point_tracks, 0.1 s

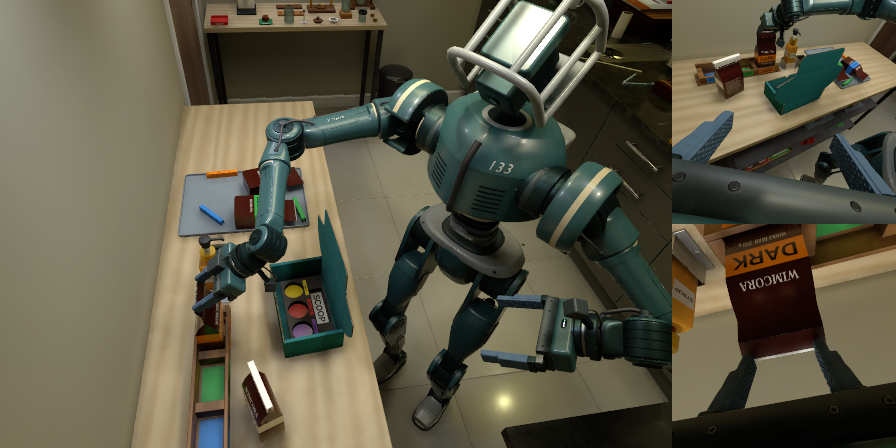R -294 147 948, -76 52 39, 14 72 -67, 66. L 276 177 749, -79 5 61, 45 -62 64, 110. Base. Camera 997, 5 -70 -72
0: (236.9, 264.6, 0.901)
1: (200.9, 275.0, 0.977)
2: (198.3, 308.0, 0.919)
10: (575.4, 334.0, 0.675)
11: (504.4, 298.6, 0.790)
12: (487.7, 357.6, 0.707)
base: (0.000, 0.000, 0.000)

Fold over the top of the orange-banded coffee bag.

0: (227.2, 265.1, 0.898)
1: (195.5, 277.2, 0.980)
2: (192.6, 310.2, 0.922)
10: (575.3, 334.1, 0.675)
11: (504.3, 298.7, 0.790)
12: (487.5, 357.7, 0.707)
